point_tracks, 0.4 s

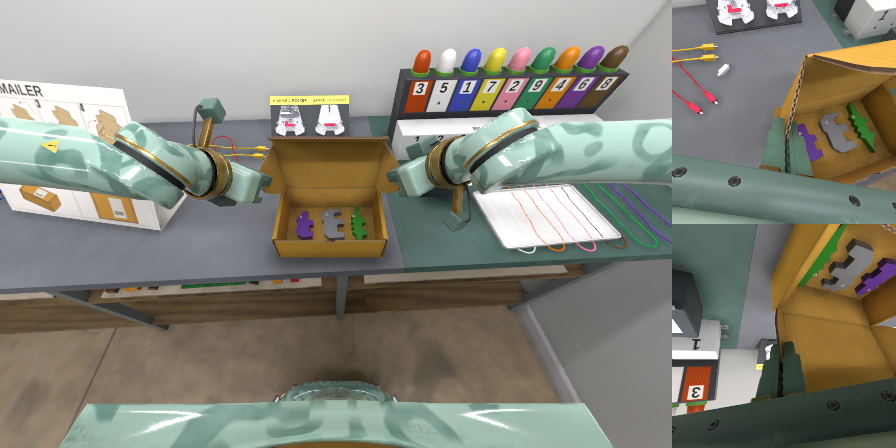R 116 -96 450, -33 -9 94, -84 49 -25, 2. L -141 -86 445, 27 -13 95, 89 40 -20, 2. Base. Head 0 54. Camera 471, 0 -58 -81
0: (440.7, 165.0, 0.338)
1: (398.4, 171.4, 0.453)
2: (389.7, 176.3, 0.448)
10: (214.3, 173.8, 0.331)
11: (266.9, 180.7, 0.443)
12: (257.5, 176.6, 0.447)
base: (0.000, 0.000, 0.000)
head: (-0.001, 0.950)

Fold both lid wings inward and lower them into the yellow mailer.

0: (420.4, 189.6, 0.337)
1: (392.9, 180.9, 0.452)
2: (382.8, 183.7, 0.450)
10: (237.3, 196.7, 0.331)
11: (274.0, 187.5, 0.445)
12: (264.0, 185.7, 0.447)
